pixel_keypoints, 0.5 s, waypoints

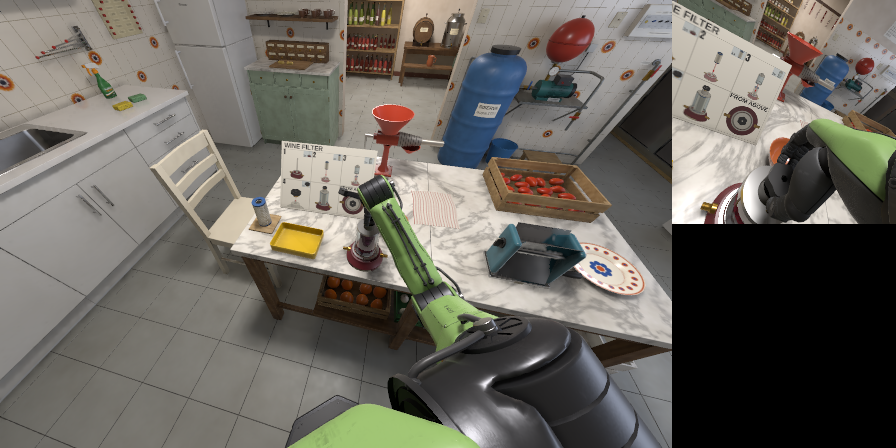R 112 -22 760, -7 65 76, 45 -66 60, 42, tips 15 18 124, 24 75 125, 6 75 125, -10 40 64. Base. Camera 1566, 0 -68 -74

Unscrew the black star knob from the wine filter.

R543450495531495510536483491t501515498i499493499m500492498r500500499 B500500500
